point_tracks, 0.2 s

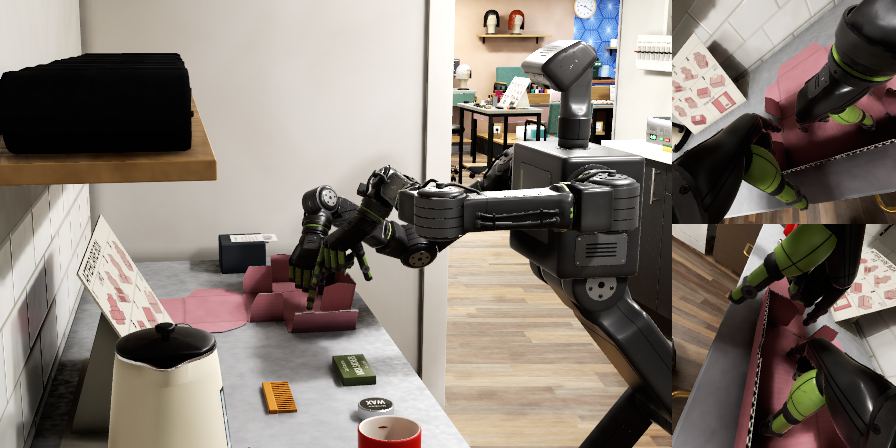R -46 161 2021, -3 98 19, -19 19 -96, 73, tips 15 -15 121, 15 104 124, 7 44 74, -10 40 66, -21 39 59. L 12 115 1942, 1 98 21, 93 -9 36, 72, tips 15 13 123, 16 -106 124, 6 -43 74, -10 -41 66, -21 -39 60. Base. Camera 576, 0 -98 -20
0: (315.4, 243.2, 1.998)
1: (318.5, 291.5, 2.066)
2: (309.5, 302.8, 1.976)
3: (0.015, -0.015, 0.121)
4: (0.015, 0.104, 0.124)
5: (0.007, 0.044, 0.074)
6: (-0.010, 0.040, 0.066)
7: (-0.021, 0.039, 0.059)
10: (340.6, 221.9, 1.917)
11: (361.2, 275.5, 1.959)
12: (320.4, 280.3, 1.926)
13: (0.015, 0.013, 0.123)
14: (0.016, -0.106, 0.124)
15: (0.006, -0.043, 0.074)
16: (-0.010, -0.041, 0.066)
17: (-0.021, -0.039, 0.060)
base: (0.000, 0.000, 0.000)

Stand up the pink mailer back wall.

0: (315.7, 250.4, 2.002)
1: (318.7, 298.9, 2.064)
2: (311.4, 309.0, 1.988)
3: (0.014, -0.008, 0.123)
4: (0.016, 0.092, 0.127)
6: (-0.010, 0.040, 0.065)
10: (338.3, 210.4, 1.907)
11: (359.8, 264.9, 1.946)
12: (317.5, 268.8, 1.919)
14: (0.015, -0.107, 0.124)
15: (0.006, -0.044, 0.073)
17: (-0.021, -0.039, 0.059)
